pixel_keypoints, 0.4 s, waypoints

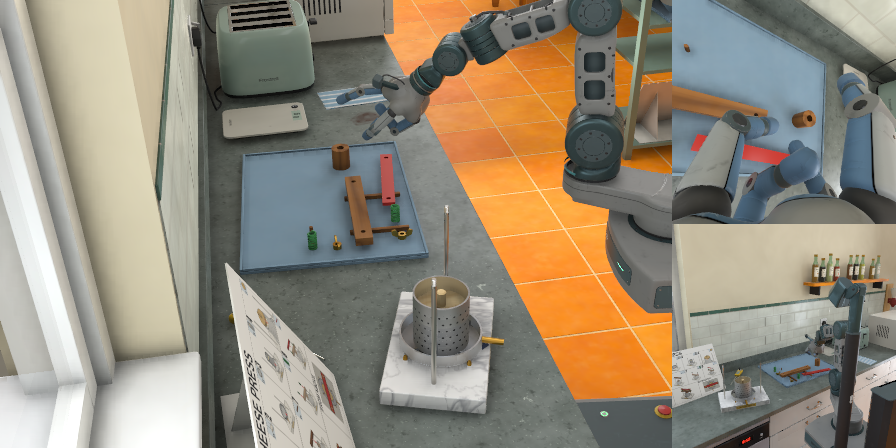R 81 -207 1937, -59 51 63, 40 -50 77, 24, tips 0 -22 158, 93 0 157, 0 22 158, 23 0 98. Base. Camera 1927, -6 -84 -53

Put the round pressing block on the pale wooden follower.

R552320552517372552526358553t500500500i500500500m500500500r500500500 B500500500
